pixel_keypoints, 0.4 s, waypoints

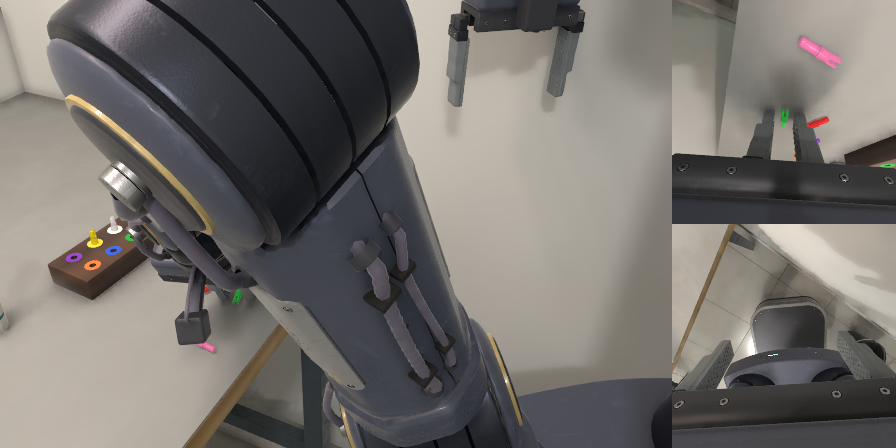R 190 -151 706, 0 83 56, 97 -13 18, 110. L -110 72 705, 6 43 90, -99 -7 11, 20. Camera 474, 0 -83 -57

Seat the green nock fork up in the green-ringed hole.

R686136501 L375533501392596500410598502
